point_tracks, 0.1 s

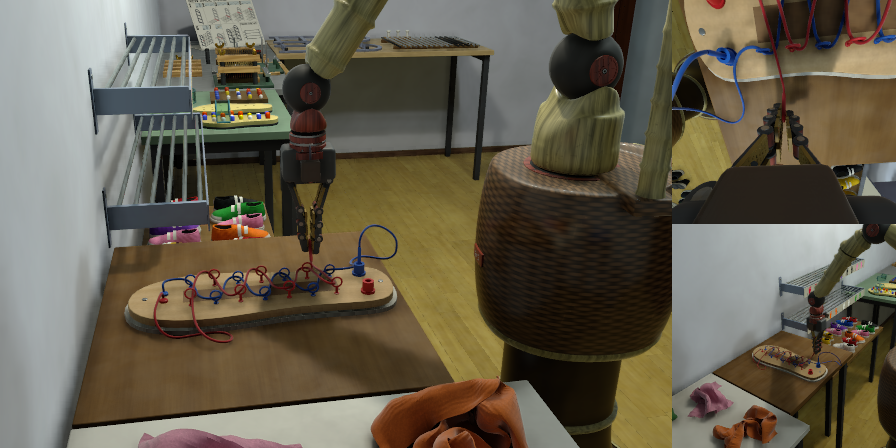R -48 31 1294, 0 93 36, -99 6 -14, 4. Camera 556, 1 -93 -37
0: (307.4, 177.1, 1.251)
1: (315.2, 239.5, 1.296)
2: (301.9, 240.3, 1.293)

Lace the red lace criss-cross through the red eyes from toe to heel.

0: (305.7, 176.3, 1.278)
1: (311.9, 237.3, 1.324)
2: (301.3, 238.0, 1.321)
